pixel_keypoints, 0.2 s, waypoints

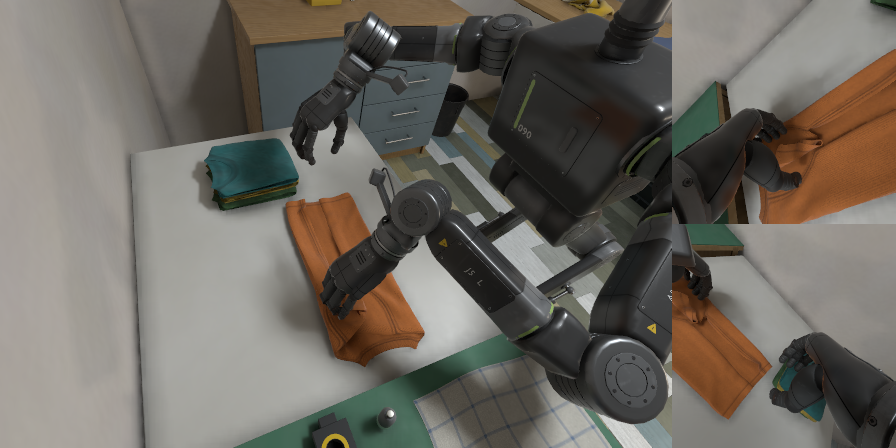R -27 -144 706, -8 64 77, -83 39 -41, 43, tips 15 18 124, 21 76 125, 4 76 125, -13 77 122, -28 78 110. L 33 117 632, 8 59 80, 92 -35 16, 64, tips 15 -7 124, 21 -86 125, 4 -86 125, -13 -87 122, -28 -89 109. Base. Camera 1364, 7 -64 -77

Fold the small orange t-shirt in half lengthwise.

R489312500498387498474399502t500500500i500499500m500500500r500500500l500499500 L515546512540582511496610509t500500500i500501500m500500500r500500500l500500500 B500500500
